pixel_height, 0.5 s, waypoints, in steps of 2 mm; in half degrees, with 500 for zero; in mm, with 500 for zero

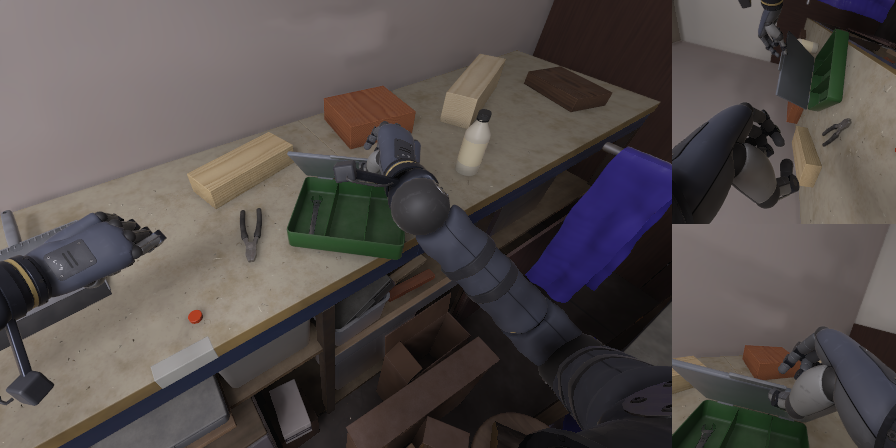R 56 364 527, -32 68 66, 25 -61 75, 11, tips 15 28 125, 16 65 125, 6 43 72, -9 40 64, -21 39 59. L -288 394 323, -6 71 70, -83 35 -43, 9, tips 18 -30 107, 18 -64 108, 6 -44 74, -10 -41 66, -21 -39 60. Camera 1417, 0 72 69, 100 0 0

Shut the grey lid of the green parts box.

R359201491507494492499t500501500i500500500m500501502r500500502l500500501 L140251511500500500499t500500500i500500500m500500500r500500500l500500499
